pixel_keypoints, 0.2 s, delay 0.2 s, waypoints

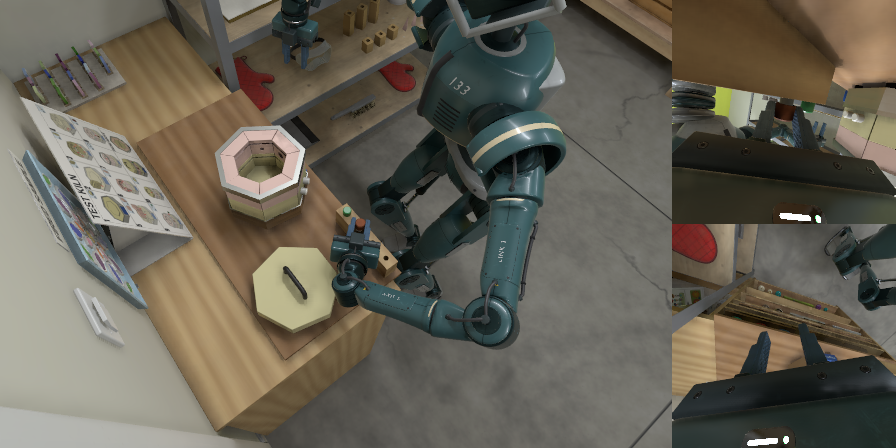R -111 -450 1220, -6 54 84, 93 34 -15, 40. L 60 1 1100, 16 -67 73, -98 -17 7, 25. Base. Camera 1872, 2 -46 -89

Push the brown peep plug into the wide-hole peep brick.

R458196500449251500469260500 L516531458515478462530481462 B500500500
